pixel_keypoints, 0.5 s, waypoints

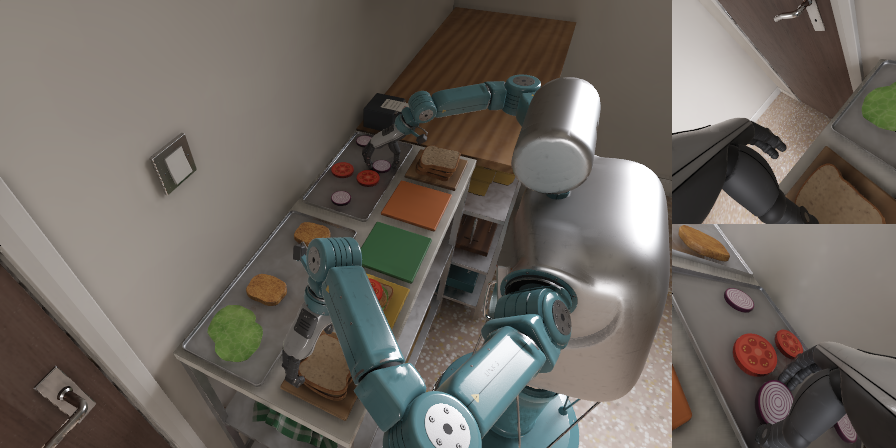R 144 -188 1363, 3 70 71, -99 -5 9, 58, tips 15 9 124, 21 83 125, 4 83 125. L -44 233 791, 16 56 81, 57 -72 39, 86, tips 15 4 124, 22 -97 125, 4 -97 125. Base. Camera 864, -4 -70 -71

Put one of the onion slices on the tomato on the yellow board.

R546359497554408498535408497t501507500i500493500m500495500 L460652500491655499459724501t500499500i500500500m500500500
